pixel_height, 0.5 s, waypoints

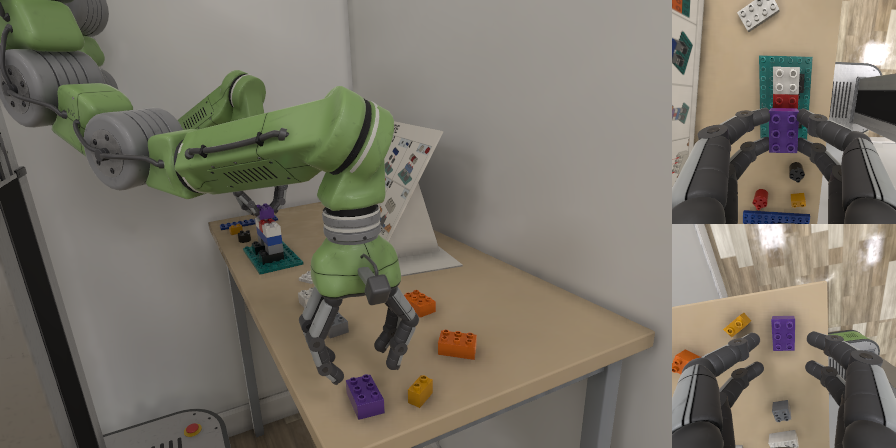R 4 303 440, -1 100 1, -97 -1 -26, 50, tips 19 -33 146, 18 33 147, -18 33 146, -18 -32 146. L -180 255 942, 7 98 -17, -92 0 -39, 24, tips 19 20 145, 18 -21 146, -18 -21 146, -18 20 146. Base. Camera 363, -2 31 95, 100 8 0

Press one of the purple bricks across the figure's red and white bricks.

R363369045499500499501t500500500i500500500m500500500r500501500 L263207108500500500485t500468483i500545471m500546471r500455471 B500500500
